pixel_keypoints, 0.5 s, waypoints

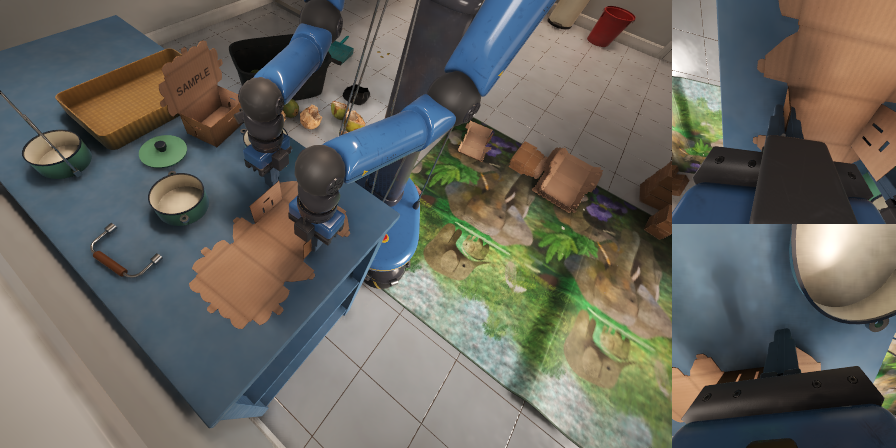R -155 -104 733, -10 53 84, 58 -66 48, 0. L -46 38 641, -10 53 85, -81 -54 24, 5. Base. Camera 593, 10 -52 -85

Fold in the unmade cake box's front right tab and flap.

R432376481434435484440428484 L480477502474521500481528502 B500500500
